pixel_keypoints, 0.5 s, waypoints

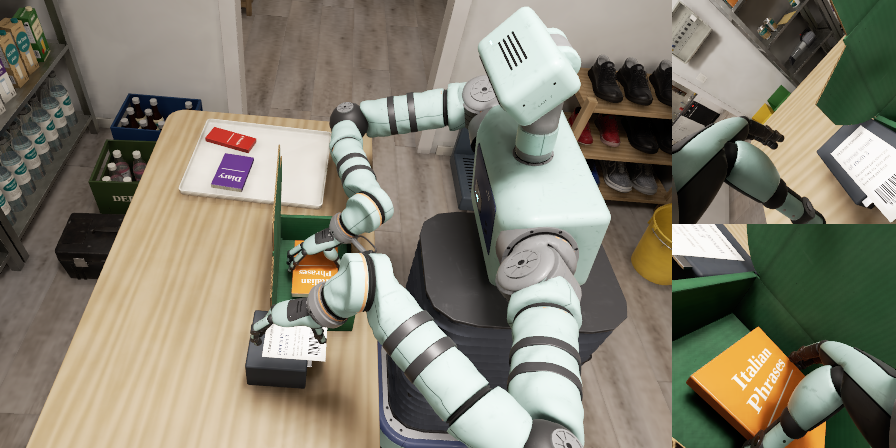R -44 94 1088, -7 67 74, -100 -3 -7, 81, tips 13 -13 102, 18 92 103, 3 90 105. L -72 178 800, -8 67 74, 100 7 4, 81, tips 13 10 103, 18 -89 104, 3 -90 105. Base. Camera 919, 8 -67 -74

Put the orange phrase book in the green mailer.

R480524524499578521456576522t499516503i499486503m500490501 L455603500485670500422664500 B500500500
